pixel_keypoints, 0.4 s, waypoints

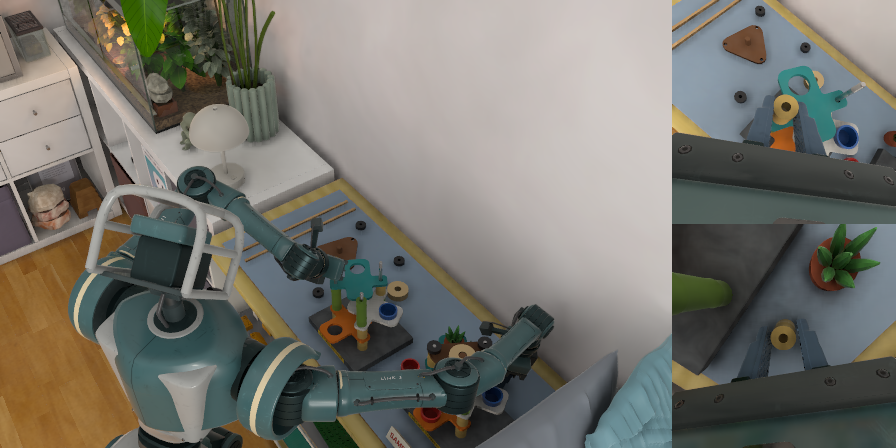R 382 355 1724, -22 70 68, 10 -68 73, 30. L -3 95 1736, 34 8 94, 90 28 -34, 23. Base. Camera 1480, -3 -73 -68

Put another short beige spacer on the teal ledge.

R681680500662736502661715498 L480575516509581514488571516 B500500500
